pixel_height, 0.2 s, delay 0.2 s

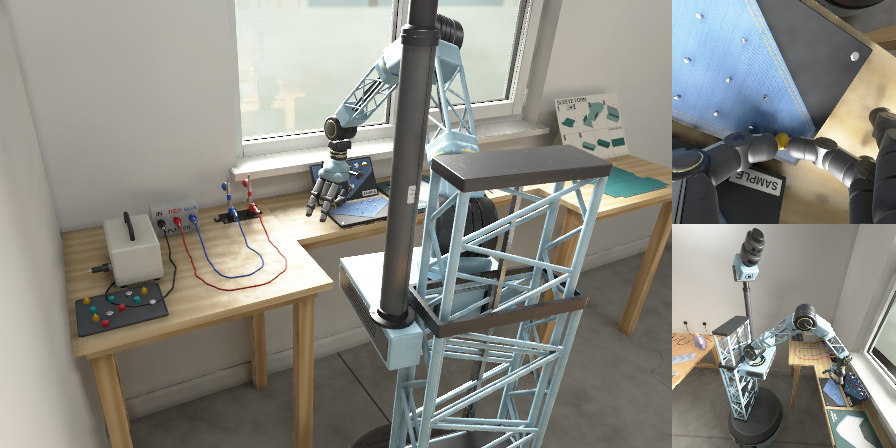R 17 750 1596, -4 100 -5, -62 -6 -79, 8, tips 0 -18 158, 30 98 175, 0 13 160, -30 98 175. Base. Camera 773, 1 46 89, 100 -3 0

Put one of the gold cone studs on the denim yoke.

R333205024500500500499t500499501i500500500m500500500r500500500 B500500500
